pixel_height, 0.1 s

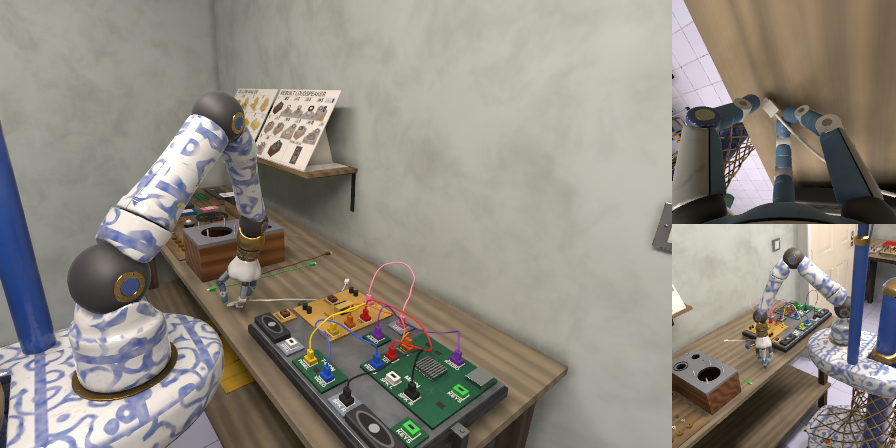R -261 565 939, -23 97 5, 96 23 -18, 20, tips 0 -39 147, 7 3 146, -7 3 146. Base. Camera 588, 1 33 95, 100 -2 0

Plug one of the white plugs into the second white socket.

R238298031504499519498t500500500i498500499m502500499 B500500500
